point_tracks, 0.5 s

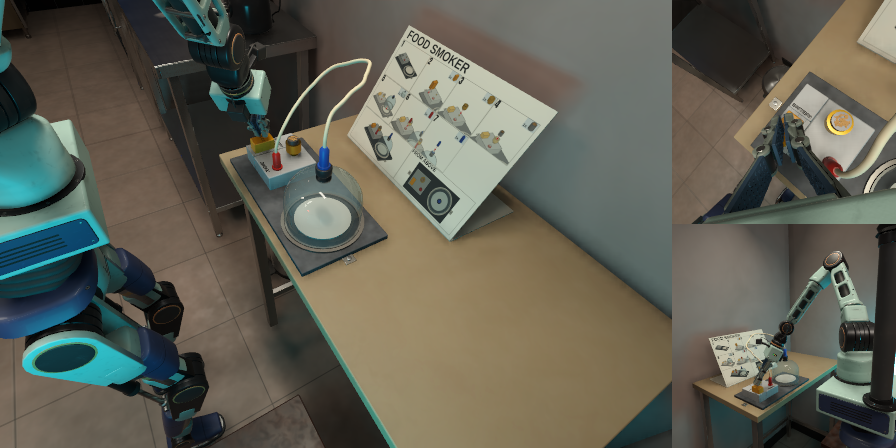R -172 -218 840, 4 21 98, 99 12 -6, 5. Base. Camera 586, 4 -67 -74
0: (245.2, 99.4, 0.723)
1: (254.3, 127.0, 0.841)
2: (264.9, 128.1, 0.839)
base: (0.000, 0.000, 0.000)

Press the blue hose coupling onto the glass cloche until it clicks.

0: (246.1, 105.7, 0.736)
1: (254.6, 132.1, 0.854)
2: (265.9, 133.3, 0.852)
